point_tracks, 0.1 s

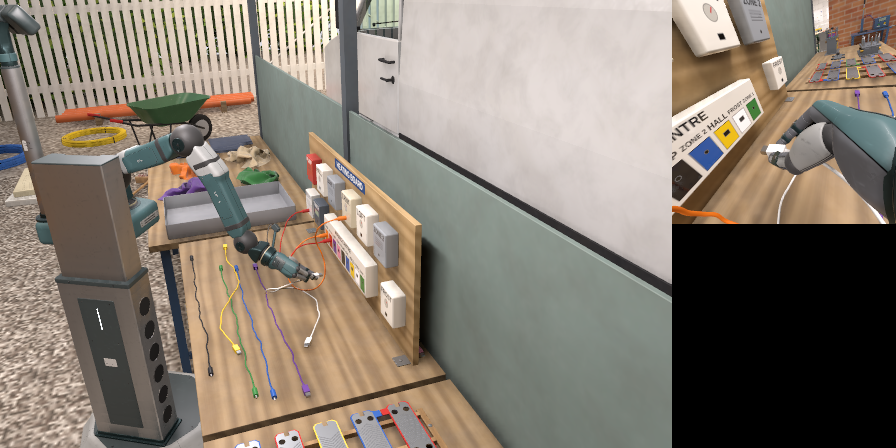R -75 164 1739, 77 37 52, 38 38 -84, 4, tips 16 33 124, 16 58 126, 7 45 62. Base. Camera 964, -4 -91 -40
0: (280.2, 262.0, 1.677)
1: (310.1, 272.9, 1.749)
2: (312.7, 276.3, 1.729)
3: (0.016, 0.033, 0.124)
4: (0.016, 0.058, 0.126)
5: (0.007, 0.045, 0.062)
base: (0.000, 0.000, 0.000)

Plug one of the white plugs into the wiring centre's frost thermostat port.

0: (293.6, 265.1, 1.649)
1: (323.9, 276.6, 1.718)
2: (326.1, 279.6, 1.701)
3: (0.017, 0.052, 0.118)
4: (0.019, 0.039, 0.119)
